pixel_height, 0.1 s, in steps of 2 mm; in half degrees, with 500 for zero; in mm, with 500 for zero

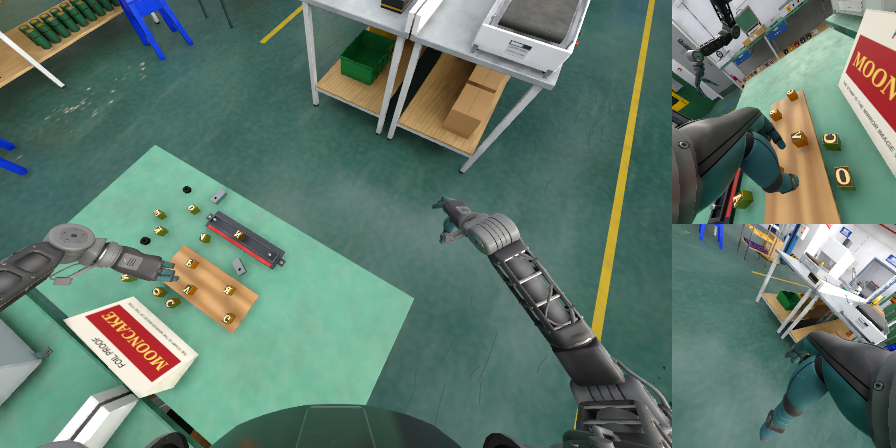R 330 665 263, 0 100 0, 0 0 100, 96, tips 15 -12 123, 21 106 124, 4 106 125, -13 107 122. L -510 683 100, 0 100 0, -96 0 26, 28, tips 15 -17 125, 15 -77 126, 6 -44 74, -10 -40 66. Camera 1565, 0 93 36, 100 0 0

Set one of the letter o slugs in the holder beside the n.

R438222450500500500500 L150285440499533501501t500500500i500500500m500500500r500500500
